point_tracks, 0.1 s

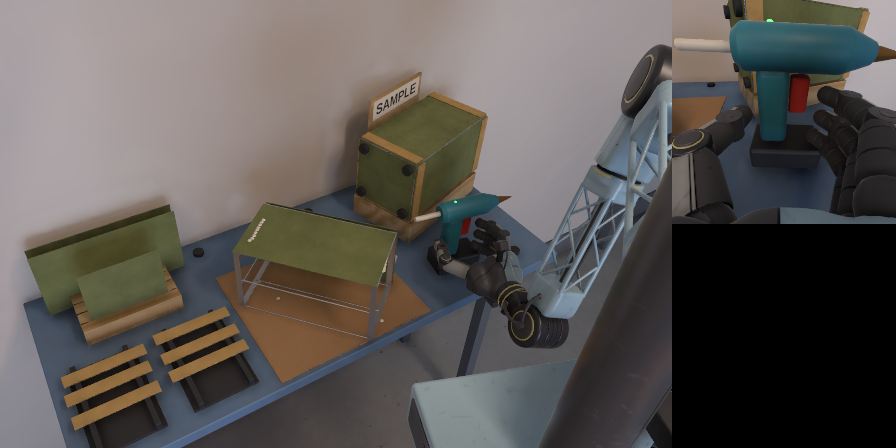R 278 38 1340, -35 -55 76, 94 -21 29, 76, tips 0 -52 176, 30 47 178, 0 48 178, -30 43 179. Base. Camera 986, 3 -76 -65
0: (490.8, 273.8, 1.249)
1: (441.8, 245.1, 1.327)
2: (479.8, 235.8, 1.354)
3: (0.000, -0.052, 0.176)
4: (0.030, 0.047, 0.178)
5: (0.000, 0.048, 0.178)
6: (-0.030, 0.043, 0.179)
base: (0.000, 0.000, 0.000)

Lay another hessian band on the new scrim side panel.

0: (501.7, 285.8, 1.219)
1: (451.6, 255.5, 1.297)
2: (488.9, 246.1, 1.323)
3: (0.000, -0.049, 0.176)
6: (-0.030, 0.047, 0.179)
